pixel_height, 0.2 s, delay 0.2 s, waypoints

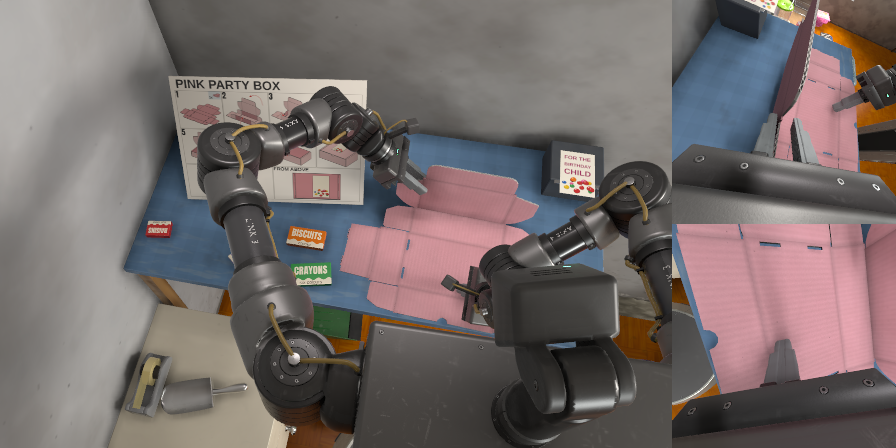R 240 1178 444, -17 86 48, 18 -45 88, 0. L 151 1061 640, 68 70 -20, -18 -11 -98, 21. Base. Camera 1194, -3 89 46, 100 3 0

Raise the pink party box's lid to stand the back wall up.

R461290006498499500501 L425188112508501499479 B499500501
